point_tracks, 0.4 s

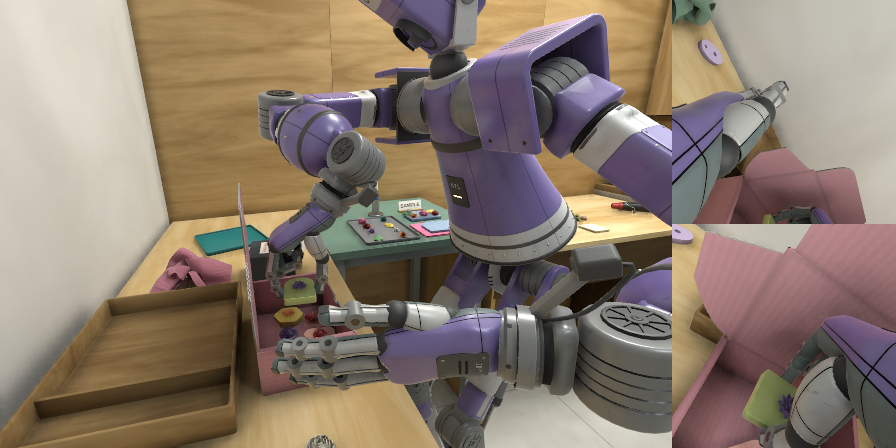R -61 103 559, 5 95 31, -99 9 -13, 30, tips 15 15 125, 15 75 126, 7 45 63, -10 43 56. L 24 63 360, -53 -40 74, 82 -47 33, 30, tips 55 -104 75, 27 -143 97, 4 -154 102, -18 -145 97. Base. Camera 387, -4 -95 -30
0: (290.6, 215.5, 0.522)
1: (312.7, 285.6, 0.562)
2: (281.4, 289.2, 0.556)
3: (0.015, 0.015, 0.125)
4: (0.015, 0.075, 0.126)
5: (0.007, 0.045, 0.063)
6: (-0.010, 0.043, 0.056)
10: (449.0, 365.6, 0.271)
11: (377.2, 271.1, 0.368)
12: (338.7, 296.9, 0.352)
13: (0.055, -0.104, 0.075)
14: (0.027, -0.143, 0.097)
15: (0.004, -0.154, 0.102)
16: (-0.018, -0.145, 0.097)
base: (0.000, 0.000, 0.000)

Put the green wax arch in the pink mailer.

0: (292.7, 261.1, 0.509)
1: (310.1, 330.1, 0.548)
2: (288.1, 333.9, 0.541)
3: (0.015, 0.027, 0.123)
4: (0.016, 0.062, 0.124)
10: (448.8, 365.7, 0.271)
11: (377.2, 271.1, 0.369)
12: (338.5, 297.1, 0.352)
14: (0.027, -0.144, 0.096)
15: (0.004, -0.153, 0.102)
16: (-0.017, -0.145, 0.097)
